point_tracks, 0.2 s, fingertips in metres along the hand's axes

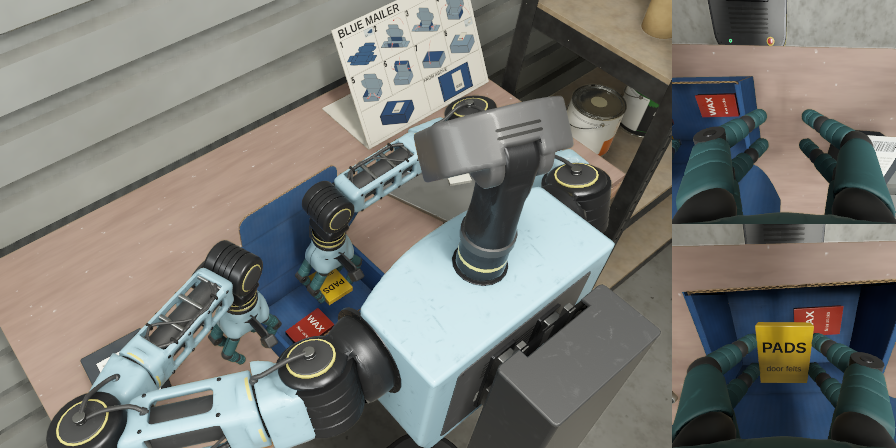R -12 110 1304, 1 62 78, -79 48 -38, 51, tips 19 -33 131, 19 34 131, -19 34 131, -19 -34 131. L -154 204 1180, -1 63 78, -78 48 -40, 36, tips 19 26 131, 19 -26 131, -19 -26 131, -19 26 131. Base. Camera 1193, 0 -63 -78
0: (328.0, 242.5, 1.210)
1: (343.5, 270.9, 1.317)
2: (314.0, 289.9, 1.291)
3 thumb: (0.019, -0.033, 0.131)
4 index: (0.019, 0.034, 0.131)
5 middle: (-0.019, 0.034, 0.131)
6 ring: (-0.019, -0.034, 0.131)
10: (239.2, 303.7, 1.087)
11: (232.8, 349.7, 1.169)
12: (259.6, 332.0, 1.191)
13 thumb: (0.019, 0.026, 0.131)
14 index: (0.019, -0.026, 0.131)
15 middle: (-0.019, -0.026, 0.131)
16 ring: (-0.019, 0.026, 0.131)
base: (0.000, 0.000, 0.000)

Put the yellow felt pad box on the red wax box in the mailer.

0: (307.7, 265.0, 1.203)
1: (321.2, 293.3, 1.308)
2: (297.9, 309.4, 1.286)
3 thumb: (0.019, -0.025, 0.130)
4 index: (0.019, 0.021, 0.129)
5 middle: (-0.019, 0.021, 0.129)
6 ring: (-0.019, -0.021, 0.129)
10: (239.0, 303.9, 1.087)
11: (232.7, 349.8, 1.169)
12: (259.4, 332.2, 1.191)
13 thumb: (0.019, 0.026, 0.132)
15 middle: (-0.019, -0.026, 0.132)
